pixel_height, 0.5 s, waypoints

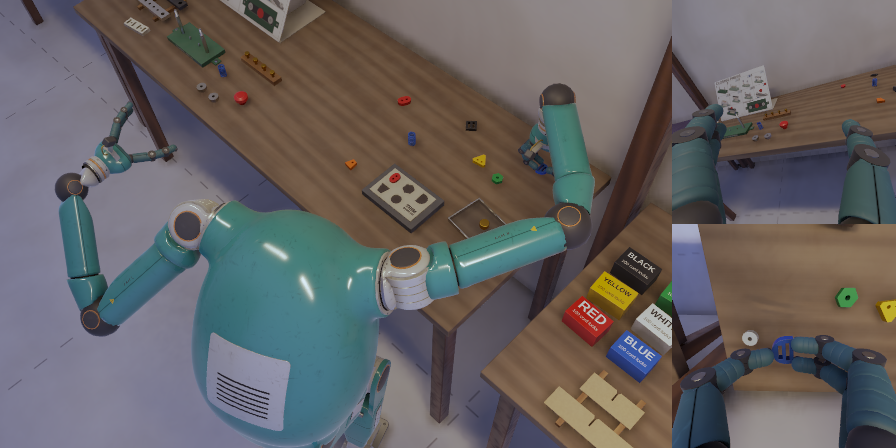R 367 1369 1062, 1 100 -1, -72 1 69, 17, tips 0 -19 130, 12 15 131, -12 15 131. L -577 1224 1144, 63 7 77, 71 36 -61, 126, tips 0 75 145, 12 -74 147, -12 -74 147. Base. Camera 1445, -8 82 56, 100 10 0

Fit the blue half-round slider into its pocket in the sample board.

R462180077500505501485t500504498i500497498m500496498 L148128221 B500500500
